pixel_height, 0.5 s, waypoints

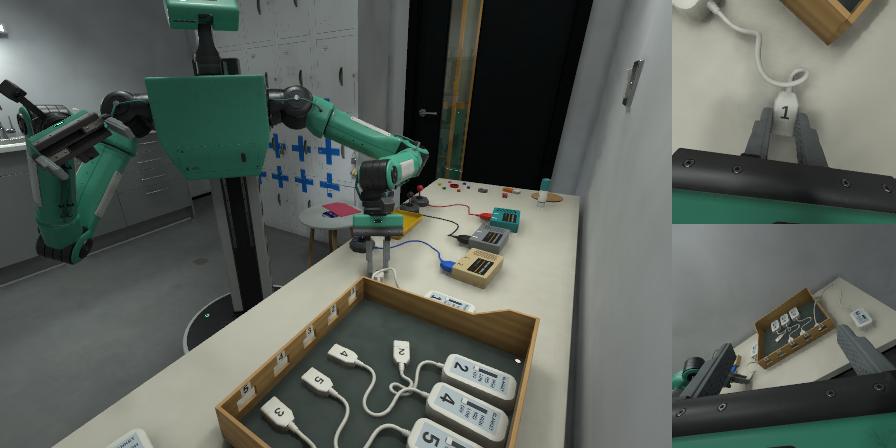R -411 92 553, 79 18 -59, -60 41 -69, 110. L 84 390 647, -2 94 -34, -100 1 8, 25. Camera 407, -1 40 92, 100 3 0

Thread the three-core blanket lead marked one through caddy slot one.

R094150315500500500500 L374266014500480500521
